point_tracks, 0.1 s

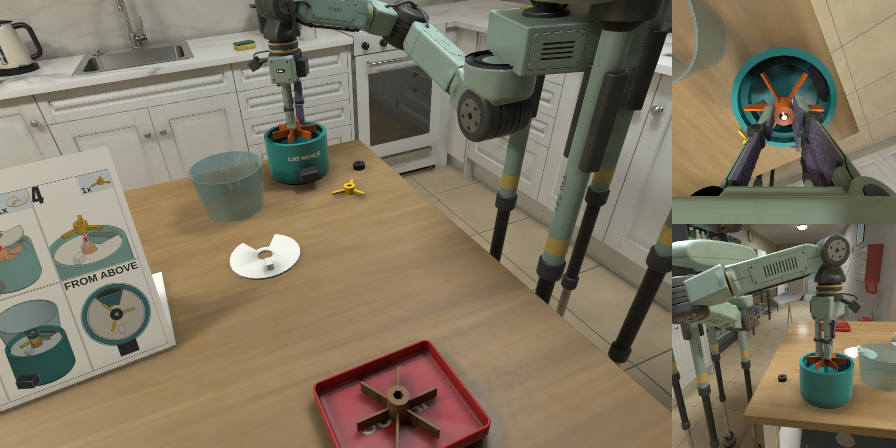R -100 -247 985, 7 82 57, 18 -57 80, 22. Base. Camera 481, -7 -82 -56
0: (285.2, 65.0, 0.917)
1: (289.9, 121.2, 0.968)
2: (294.7, 114.6, 1.002)
base: (0.000, 0.000, 0.000)

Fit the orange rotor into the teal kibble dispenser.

0: (285.5, 67.2, 0.920)
1: (290.7, 122.4, 0.975)
2: (294.4, 117.3, 1.001)
